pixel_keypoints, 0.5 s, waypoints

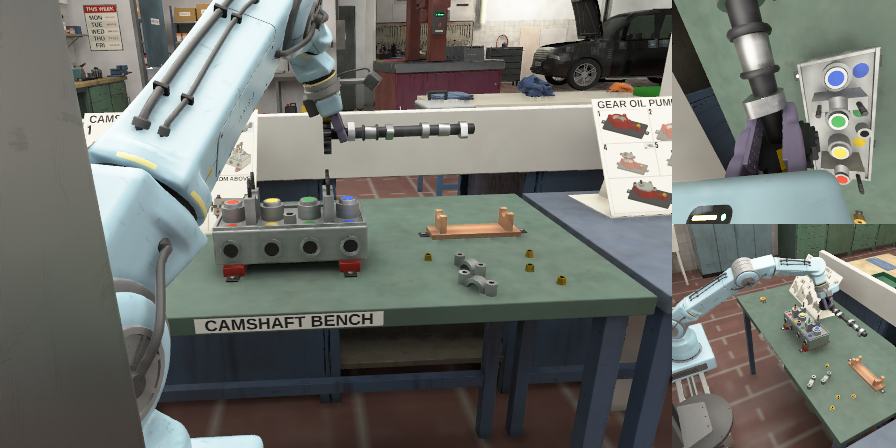R 12 -172 947, 36 77 52, 4 55 -84, 21. Base. Camera 395, -2 -94 -34

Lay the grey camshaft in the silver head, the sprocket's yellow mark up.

R374284492403378437402377450 B500500500
